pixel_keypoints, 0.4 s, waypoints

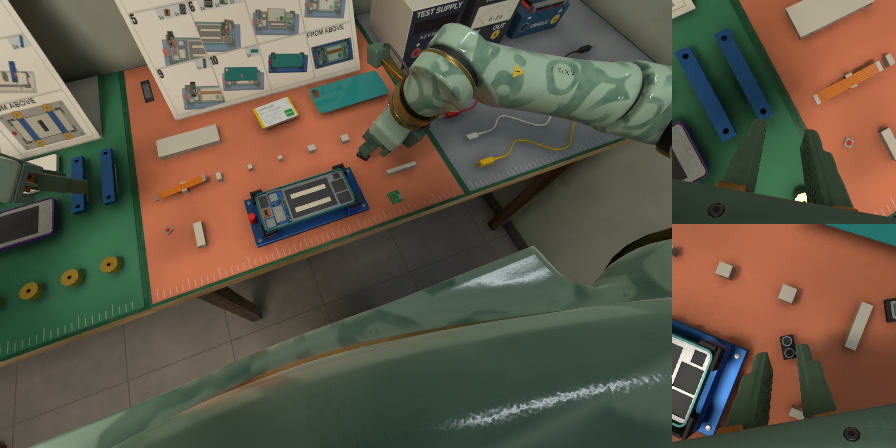R 63 -146 536, -34 15 93, 58 -75 33, 21. L -392 -61 429, 14 1 99, 94 30 -13, 30. Base. Camera 480, 0 -41 -91

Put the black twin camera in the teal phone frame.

R571335528529393523541371522 B500500500
